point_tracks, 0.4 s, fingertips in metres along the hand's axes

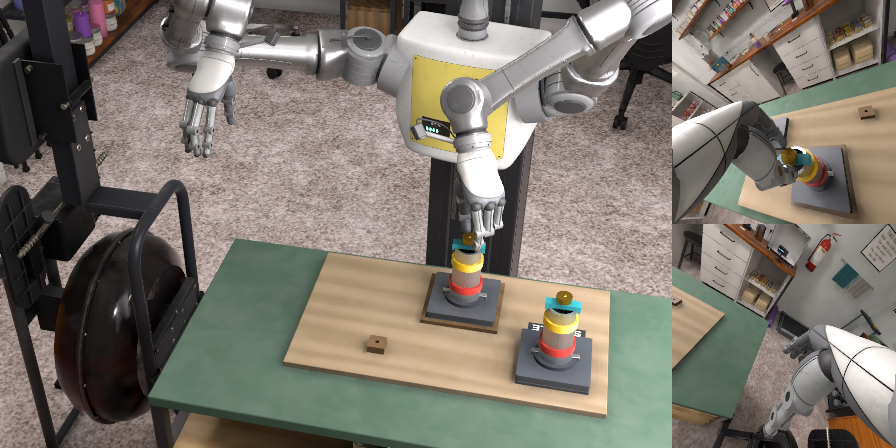R -217 -167 1813, 1 82 58, -40 53 -74, 104, tips 9 -10 133, 25 112 135, 7 113 135, -11 113 131. L 235 19 1701, 0 81 58, -27 -56 78, 21, tips 14 -24 134, 16 -77 136, 7 -47 80, -11 -44 71. Base. Camera 2029, -1 -82 -58
0: (212.2, 74.4, 1.743)
1: (233.6, 117.7, 1.859)
2: (200.8, 148.9, 1.767)
3 thumb: (0.009, -0.010, 0.133)
4 index: (0.025, 0.112, 0.135)
5 middle: (0.007, 0.113, 0.135)
6 ring: (-0.011, 0.113, 0.131)
10: (476.0, 176.0, 1.631)
11: (465.7, 227.3, 1.717)
12: (474.7, 240.9, 1.685)
13 thumb: (0.014, -0.024, 0.134)
14 index: (0.016, -0.077, 0.136)
15 middle: (0.007, -0.047, 0.080)
16 ring: (-0.011, -0.044, 0.071)
base: (0.000, 0.000, 0.000)

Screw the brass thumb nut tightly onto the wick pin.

0: (211.8, 74.4, 1.743)
1: (233.3, 117.8, 1.859)
2: (200.5, 149.0, 1.767)
10: (474.5, 175.0, 1.632)
11: (459.1, 230.5, 1.709)
12: (480.8, 236.4, 1.694)
13 thumb: (0.015, -0.026, 0.134)
14 index: (0.016, -0.075, 0.136)
16 ring: (-0.011, -0.044, 0.072)
